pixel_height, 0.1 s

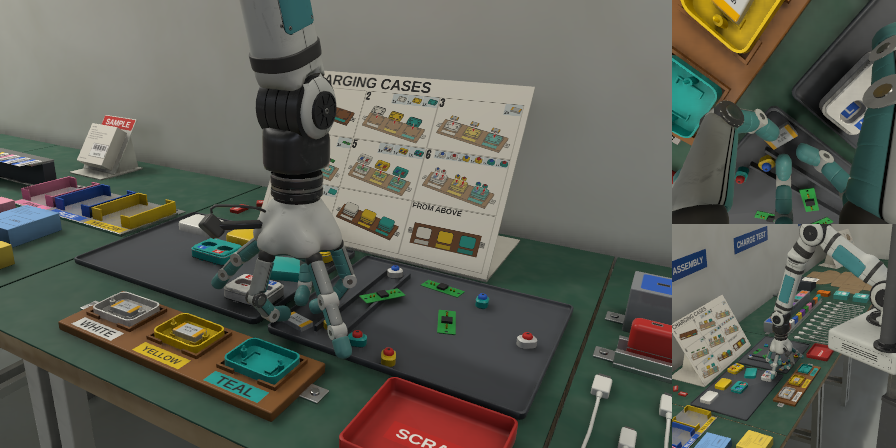R -42 351 635, 0 100 -1, 70 1 71, 28, tips 0 -22 133, 113 -37 129, 13 18 133, -13 18 133, -113 -37 129. Base. Camera 370, 1 35 94, 100 -2 0

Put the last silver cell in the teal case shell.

R297318010500500500501t500500500i500500500m500500500r500500500l500500500 B500500500
